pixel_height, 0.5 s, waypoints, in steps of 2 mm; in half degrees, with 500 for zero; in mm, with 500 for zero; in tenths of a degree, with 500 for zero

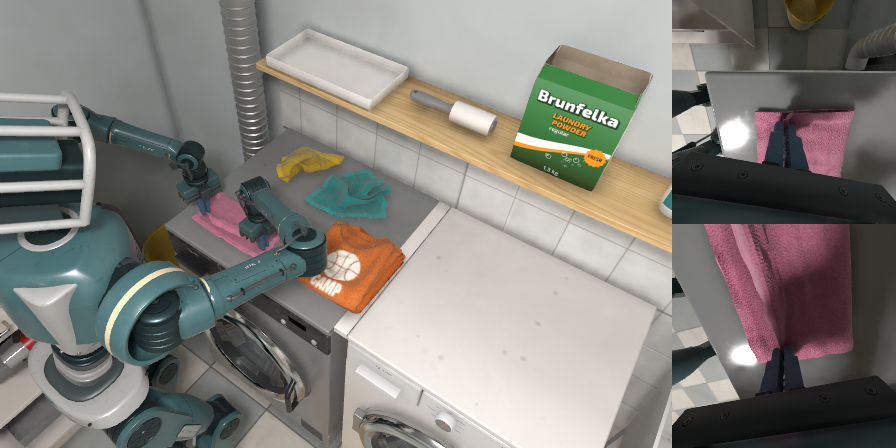R -189 1122 921, 0 100 0, 60 -1 80, 4. L -372 1125 1053, 0 100 0, 75 0 66, 4. Base. Camera 1998, 1 75 66, 100 -1 0

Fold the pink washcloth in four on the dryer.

R263245434500500500501 L204210434500500500499 B500500500
